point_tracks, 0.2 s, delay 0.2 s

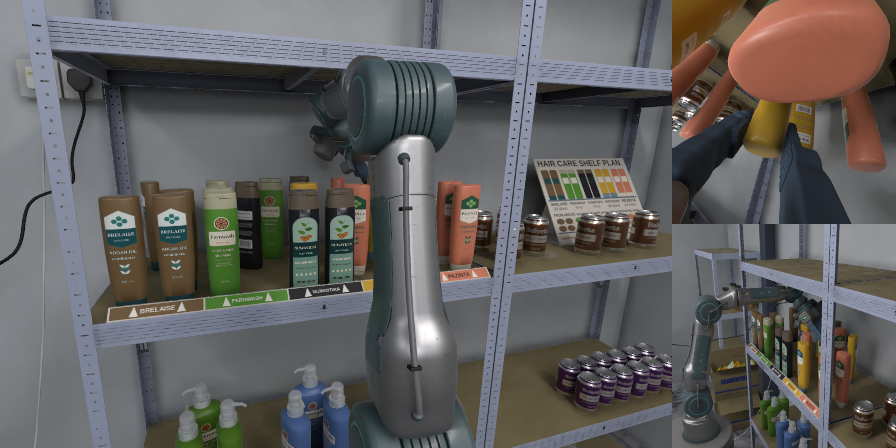R 91 -105 955, 40 59 70, -80 -14 58, 39. Base. Camera 1333, 1 -98 -22
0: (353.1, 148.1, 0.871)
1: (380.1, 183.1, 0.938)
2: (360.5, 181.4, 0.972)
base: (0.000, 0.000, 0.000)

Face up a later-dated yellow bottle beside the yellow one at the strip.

0: (354.5, 148.2, 0.882)
1: (381.8, 183.1, 0.940)
2: (376.5, 182.3, 0.956)
